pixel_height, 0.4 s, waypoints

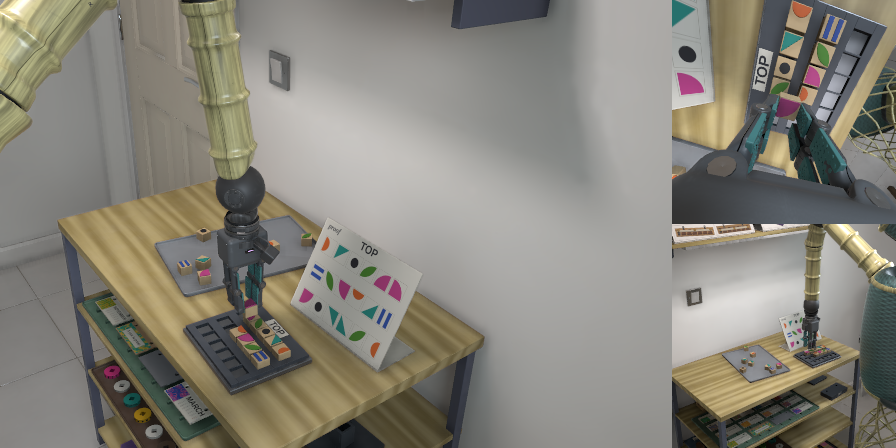R -143 737 1060, 1 100 1, -83 2 -55, 25. Base. Camera 825, 2 47 88, 100 -4 0

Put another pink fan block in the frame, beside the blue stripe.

R236327084499499500490 B500500500
